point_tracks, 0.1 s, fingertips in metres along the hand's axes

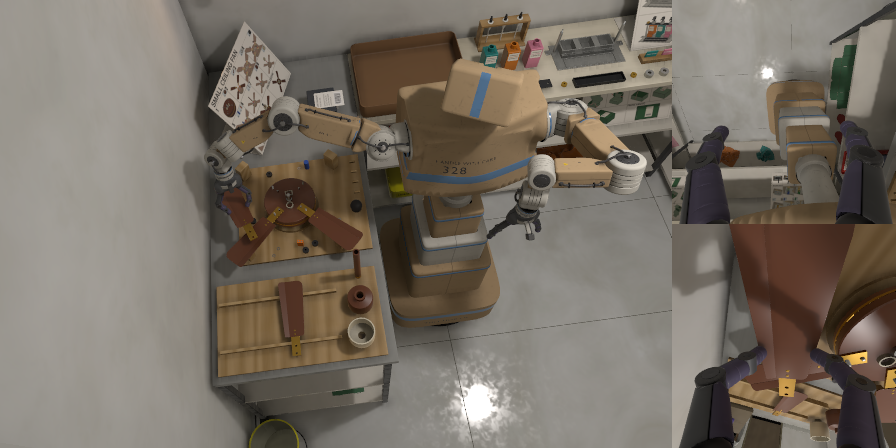R -342 -55 1868, 11 69 72, 89 -39 23, 50, tips 0 -28 146, 0 39 146. L 547 25 1671, 7 45 89, -99 13 1, 126, tips 0 75 146, 0 -74 147. Base. Camera 1754, -7 -45 -89
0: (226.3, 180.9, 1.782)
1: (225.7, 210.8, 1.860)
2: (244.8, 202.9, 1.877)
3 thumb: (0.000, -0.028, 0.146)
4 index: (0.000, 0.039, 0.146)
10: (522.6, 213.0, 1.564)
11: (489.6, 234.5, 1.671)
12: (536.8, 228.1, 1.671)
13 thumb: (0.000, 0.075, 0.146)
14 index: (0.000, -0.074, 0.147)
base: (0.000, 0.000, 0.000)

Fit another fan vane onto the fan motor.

0: (229.5, 166.4, 1.808)
1: (232.7, 196.1, 1.887)
2: (246.5, 188.4, 1.903)
3 thumb: (0.000, -0.014, 0.141)
4 index: (0.000, 0.018, 0.143)
10: (522.6, 212.9, 1.564)
11: (489.5, 234.4, 1.671)
12: (536.8, 228.1, 1.671)
